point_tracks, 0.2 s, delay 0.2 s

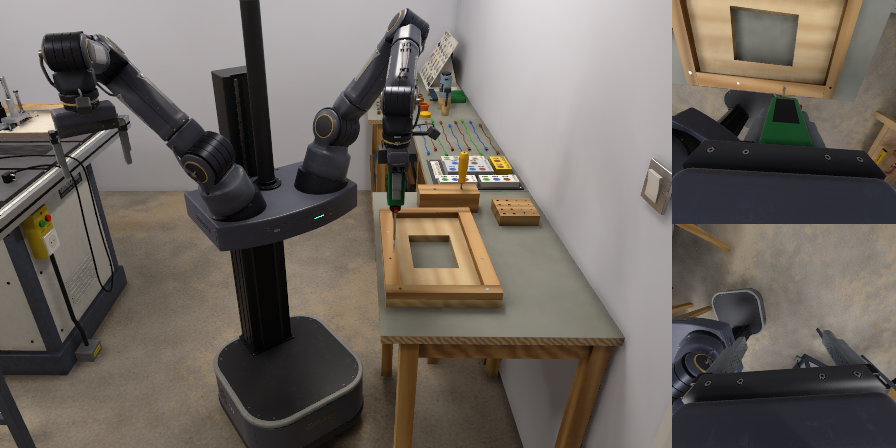R -490 -123 1067, 2 87 49, -83 29 -47, 110. L 148 -84 1288, 3 87 50, -2 50 -87, 42. Base. Camera 810, -2 -87 -49
0: (81.4, 106.0, 1.008)
1: (128.9, 156.1, 1.098)
2: (62.5, 170.9, 1.036)
10: (395.9, 143.4, 1.228)
11: (395.5, 194.6, 1.261)
12: (393.5, 183.6, 1.315)
base: (0.000, 0.000, 0.000)

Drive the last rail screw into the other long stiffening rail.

0: (81.4, 106.0, 1.008)
1: (128.9, 156.0, 1.098)
2: (62.5, 170.8, 1.036)
10: (392.0, 143.9, 1.223)
11: (391.5, 194.5, 1.259)
12: (389.9, 185.2, 1.304)
